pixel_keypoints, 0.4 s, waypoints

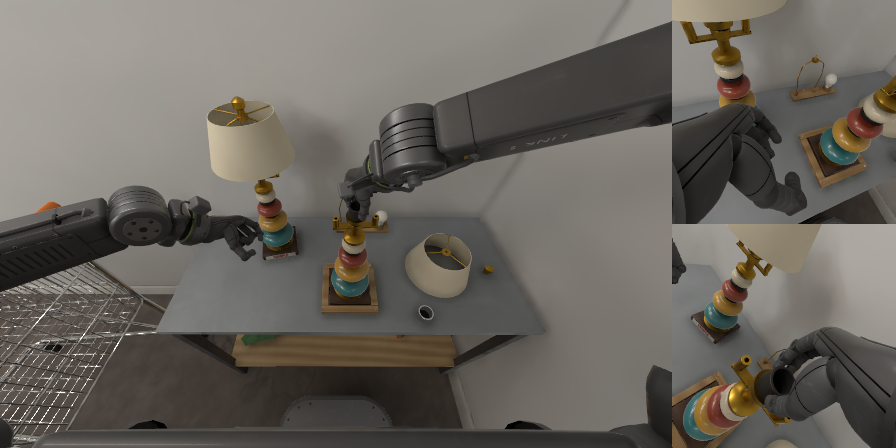R 41 -31 443, 1 68 73, -35 -68 64, 26, tips 12 20 104, 21 59 106, 6 60 105, -8 34 54, -18 33 48. L -161 51 473, 64 67 37, -3 50 -87, 23, tips 13 -15 91, 14 -64 91, 5 -37 63, -8 -33 55, -18 -33 50. Base. Head 0 48. Camera 658, 0 -67 -74

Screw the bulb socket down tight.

R525394497515482516524470484t502510497i499492499m500494498r500500497l501500497 L375474501419545495426524506t500500500i500499501m500500500r500500500l500500500 B500500500
